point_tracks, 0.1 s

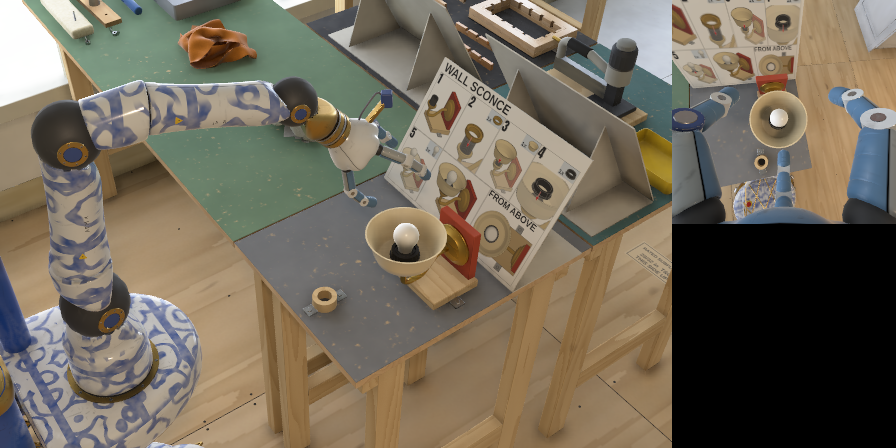R 98 -87 1460, 65 38 66, 6 84 -53, 110, tips 0 -63 147, 55 31 147, -54 31 147. Base. Camera 1266, 0 -73 -69
0: (348.1, 139.5, 1.380)
1: (389.9, 140.3, 1.495)
2: (397.2, 203.1, 1.425)
3: (0.000, -0.063, 0.147)
4: (0.055, 0.031, 0.147)
5: (-0.054, 0.031, 0.147)
base: (0.000, 0.000, 0.000)

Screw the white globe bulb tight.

0: (339.3, 141.5, 1.376)
1: (383.2, 138.2, 1.489)
2: (397.2, 199.2, 1.416)
4: (0.055, 0.032, 0.147)
5: (-0.055, 0.031, 0.147)
